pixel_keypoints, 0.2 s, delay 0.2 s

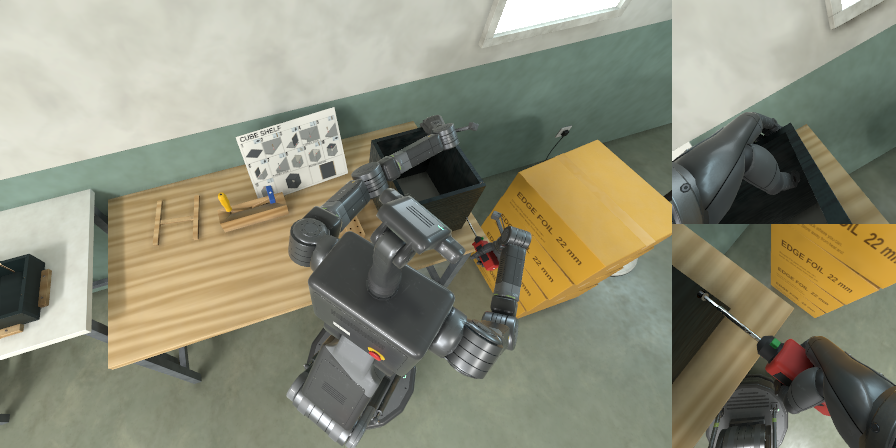R 524 129 1337, -64 47 61, 71 4 71, 0, tips 18 38 119, 20 51 121, 5 31 98, -10 35 107, -24 47 99. L 389 -349 1375, 18 21 96, 23 94 -25, 48, tips 15 -16 124, 22 -79 125, 4 -78 125, -12 -78 122, -27 -81 109. Base. Camera 2033, -2 -51 -86

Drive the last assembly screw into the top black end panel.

R665525503634546500636546501t501532486i499483492m501492485r500498498l505492495 L604346497603378499598359496t500499500i498529492m500501500r500500500l499500501 B500500500
